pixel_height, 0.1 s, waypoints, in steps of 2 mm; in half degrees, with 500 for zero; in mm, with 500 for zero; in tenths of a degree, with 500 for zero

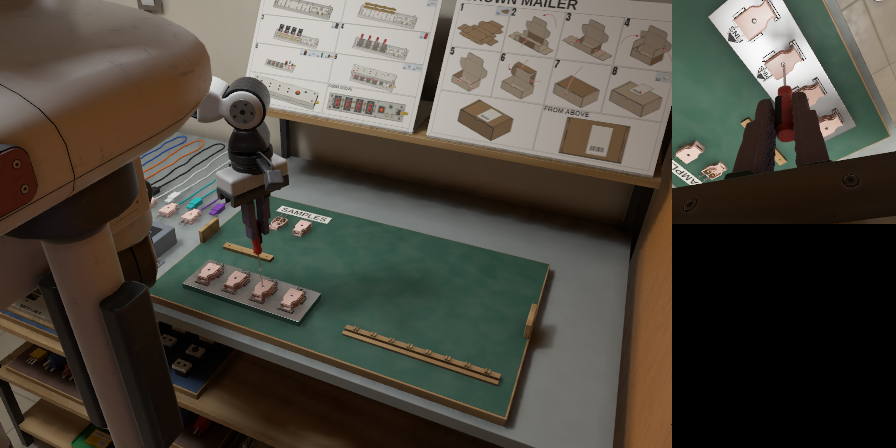R -135 534 827, 0 100 0, -72 0 -69, 15. Base. Camera 1505, 0 54 84, 100 0 0

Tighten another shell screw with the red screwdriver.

R257229485500501500490 B500500500
